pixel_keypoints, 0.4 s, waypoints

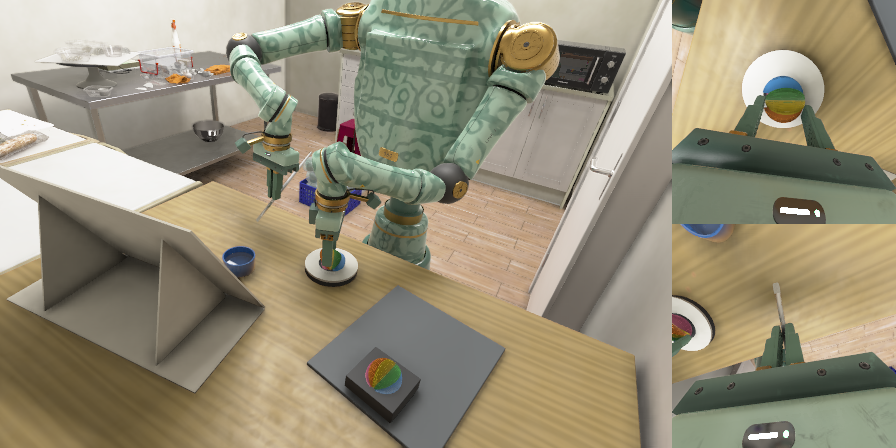R -153 -76 936, -12 86 50, -76 -40 51, 6. L -15 63 838, -5 84 55, -15 53 -83, 52. Base. Camera 554, 7 -84 -54

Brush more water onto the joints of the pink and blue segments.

R414397404420471422412469410 L492472492489555503494527494 B500500500
